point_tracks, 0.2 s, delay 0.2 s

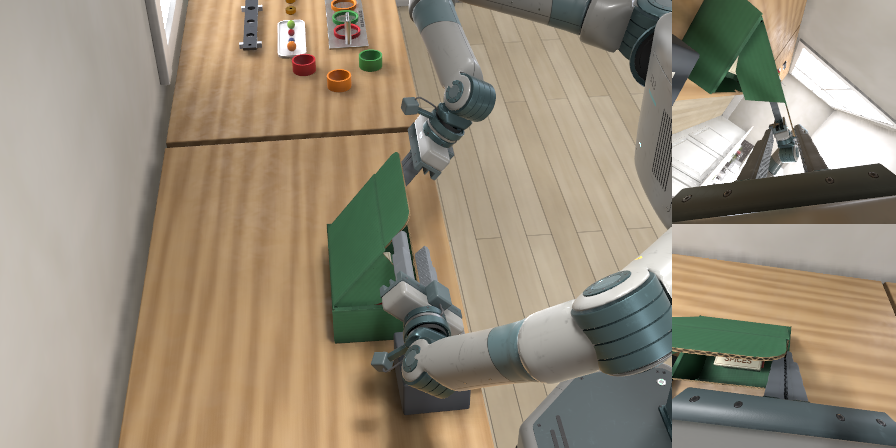R 86 -47 1777, -56 66 50, -3 -61 79, 2. L 121 39 1538, -6 -63 78, -75 -49 -45, 40. Base. Camera 1227, -5 -78 -63
0: (420.3, 152.8, 1.718)
1: (381.7, 201.4, 1.769)
2: (380.9, 194.5, 1.786)
10: (419.7, 298.8, 1.445)
11: (397.0, 238.4, 1.524)
12: (423.5, 256.2, 1.551)
base: (0.000, 0.000, 0.000)

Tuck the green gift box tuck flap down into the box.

0: (420.4, 152.9, 1.718)
1: (381.6, 201.2, 1.769)
2: (380.8, 194.8, 1.785)
10: (408.9, 282.8, 1.472)
11: (392.5, 219.6, 1.545)
12: (419.3, 238.8, 1.573)
